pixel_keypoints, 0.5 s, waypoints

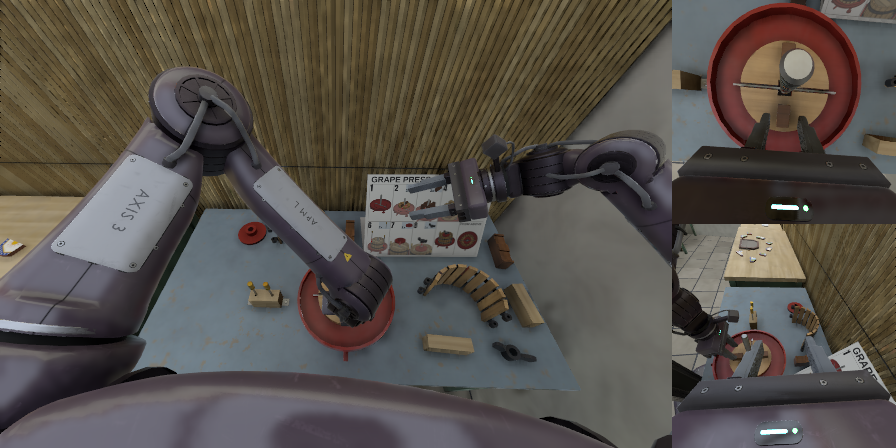R 168 -48 475, -84 17 52, 11 -87 47, 58. L 28 211 581, 1 37 93, 100 2 -2, 38. Base. Camera 732, 0 -62 -78

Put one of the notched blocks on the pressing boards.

R663462521595495567601455559 L478593489490597499468605482
